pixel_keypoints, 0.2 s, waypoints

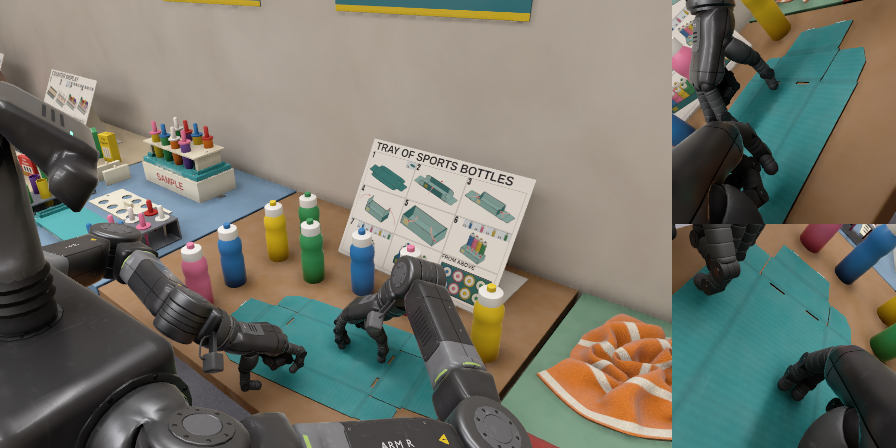R 50 239 986, 5 87 49, -80 -26 54, 68, tips 11 7 124, 23 90 125, 5 90 125, -10 40 66, -21 39 60. L -106 278 919, 16 85 51, -90 33 -27, 33, tips 16 -14 110, 15 -81 110, 6 -44 74, -10 -40 66, -21 -39 60. Base. Camera 699, -4 -88 -48

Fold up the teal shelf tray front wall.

R526636483548727481508697484t504498501i501499500m501499500r500500500l500500500 L424657500426740500454722500t500500500i500500500m500500499r500500499l500500500 B500500500
